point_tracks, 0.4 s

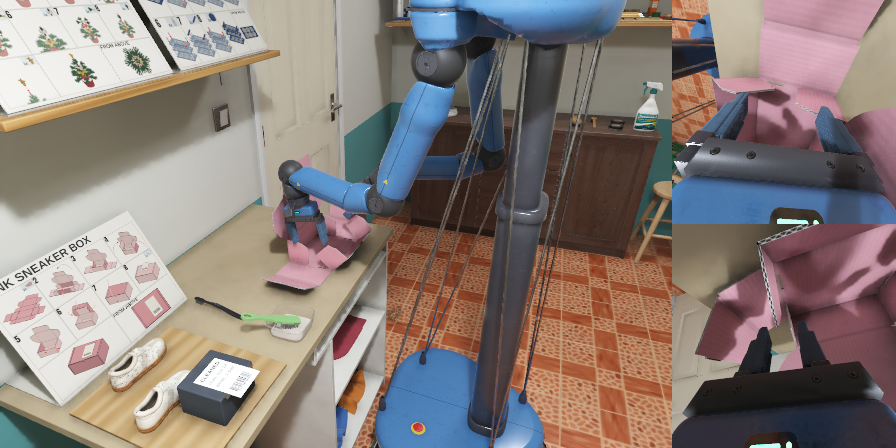R 52 -40 1609, -52 61 59, -48 36 -80, 38. L -81 47 1455, 22 88 42, -89 0 47, 94. Base. Camera 807, -3 -89 -46
0: (370.0, 188.4, 1.538)
1: (354.0, 208.5, 1.632)
2: (346.3, 214.2, 1.586)
10: (299.1, 203.6, 1.405)
11: (293.4, 238.0, 1.482)
12: (324.8, 238.5, 1.429)
base: (0.000, 0.000, 0.000)

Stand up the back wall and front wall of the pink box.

0: (370.0, 188.5, 1.540)
1: (354.3, 208.5, 1.635)
2: (346.2, 214.5, 1.586)
10: (298.8, 204.5, 1.406)
11: (293.6, 238.9, 1.483)
12: (324.9, 239.2, 1.429)
